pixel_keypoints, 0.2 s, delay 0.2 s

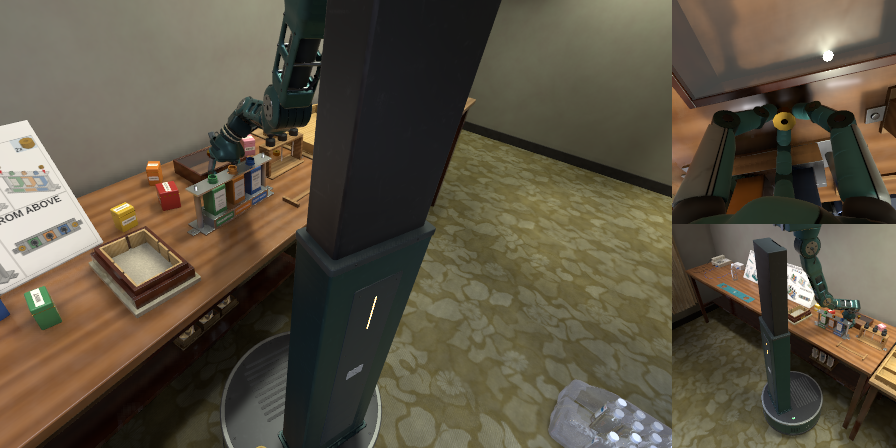R -333 -128 1117, -12 78 61, 97 -3 23, 23, tips 0 -19 153, 18 10 152, -17 10 152. Base. Camera 634, 12 -79 -61

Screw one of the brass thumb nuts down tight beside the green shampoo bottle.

R390378491388431493397431490t500507498i492495497m506496497 B500500500
